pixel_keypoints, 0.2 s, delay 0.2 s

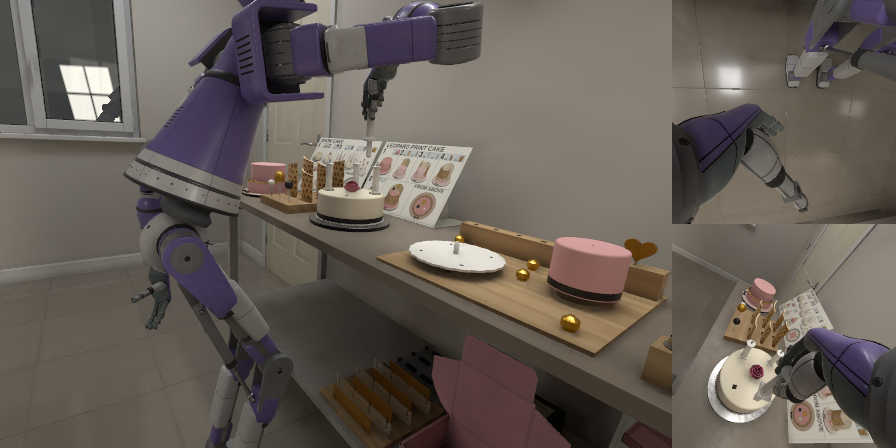R 100 -312 1033, -5 97 24, -24 -24 94, 13, tips 15 33 125, 24 60 125, 6 61 125, -10 43 56. L -570 266 1075, -24 59 -77, -20 -81 -56, 96, tips 15 12 123, 21 -106 124, 4 -106 125, -13 -107 122. Base. Camera 1079, 6 -97 -24

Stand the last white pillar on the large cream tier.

R517308539516371545513371532t501512497i499495499m500493497r500499501 L334588500300611500319650500
